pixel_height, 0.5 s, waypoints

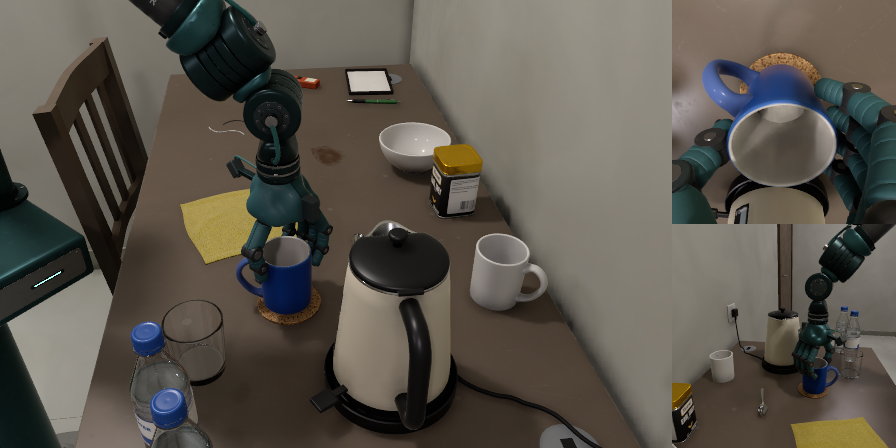R -77 577 717, 0 100 0, 67 -1 75, 70, tips 0 -47 144, 35 30 146, 12 40 147, -12 42 147, -35 32 147. Camera 666, 0 58 81, 100 0 0

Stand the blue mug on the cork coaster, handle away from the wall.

R283255091500500500506t500496500i500503500m500503500r500503500l500504500
